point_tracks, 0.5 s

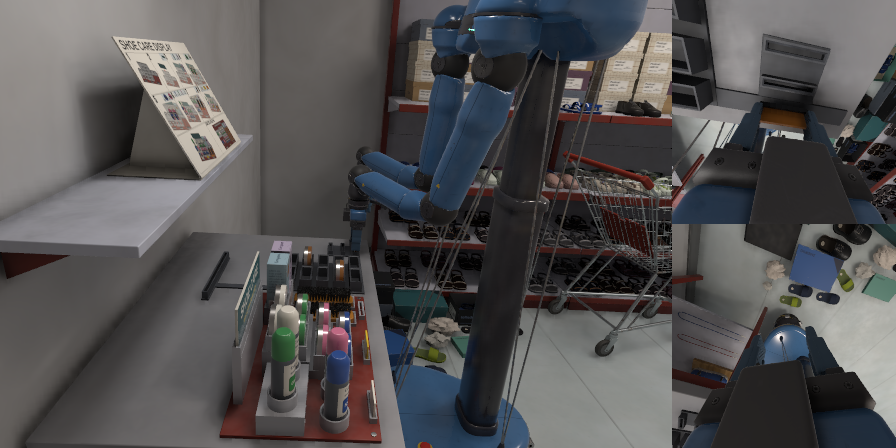R 101 -55 1816, -6 94 34, 78 -17 60, 59. L 63 62 1474, -5 94 35, -1 -35 94, 60. Base. Camera 1421, 5 -94 -35
0: (362.5, 180.6, 1.774)
1: (352.5, 210.8, 1.792)
2: (367.3, 207.9, 1.839)
10: (356.9, 207.1, 1.432)
11: (353.7, 237.2, 1.511)
12: (354.9, 246.6, 1.437)
base: (0.000, 0.000, 0.000)

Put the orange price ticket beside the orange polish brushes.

10: (357.4, 198.2, 1.415)
11: (354.2, 229.4, 1.492)
12: (355.4, 238.0, 1.421)
